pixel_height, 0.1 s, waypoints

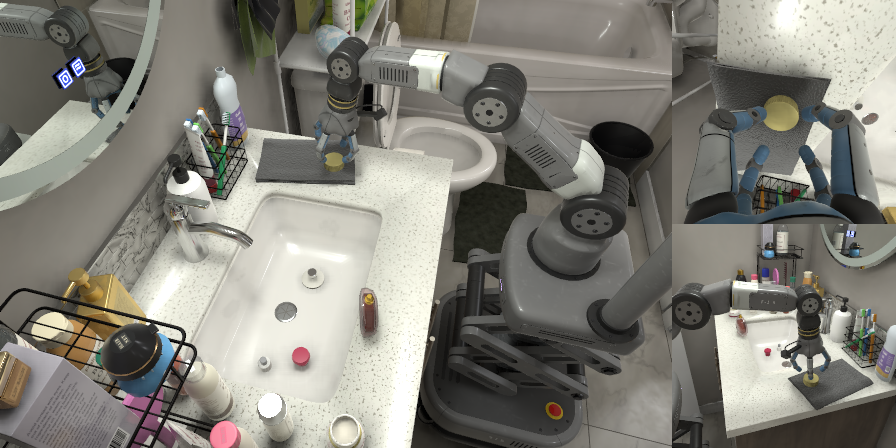R -25 676 759, -15 99 3, -63 -8 -78, 54, tips 0 -34 123, 34 0 123, 0 34 123, -34 0 123. Camera 898, -2 78 63, 100 3 0

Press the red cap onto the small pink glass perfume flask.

R332147240500502500497t500501500i499500500m500499500r501500500
